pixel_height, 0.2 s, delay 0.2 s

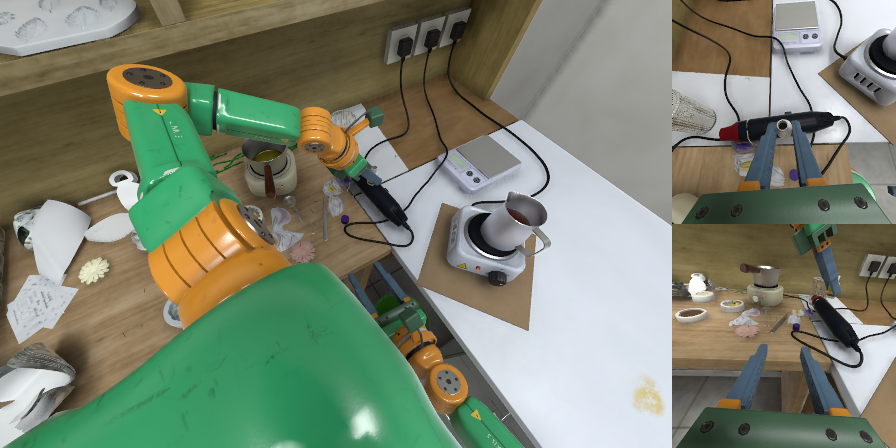R 61 514 192, -41 29 86, 90 0 43, 48. L 81 455 401, 50 80 32, 54 0 -84, 22. Camera 570, 0 86 52, 100 0 0

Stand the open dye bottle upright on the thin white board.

R365273056500500500501 L380149117501465499494
